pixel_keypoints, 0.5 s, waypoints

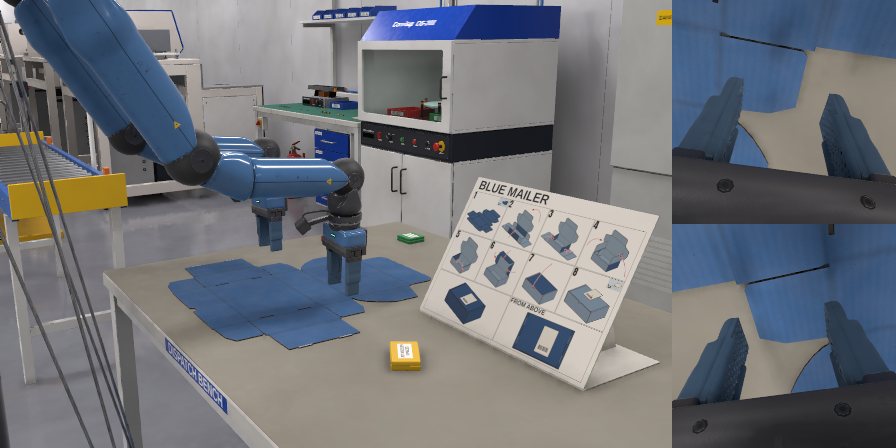R 14 122 1489, -2 96 29, -49 -26 83, 60. L -162 48 1791, 4 98 19, -49 -15 86, 60. Base. Camera 1342, -1 -97 -24

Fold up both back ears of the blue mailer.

R506503500515596500495577500 L430456500426523500440532500 B507493505
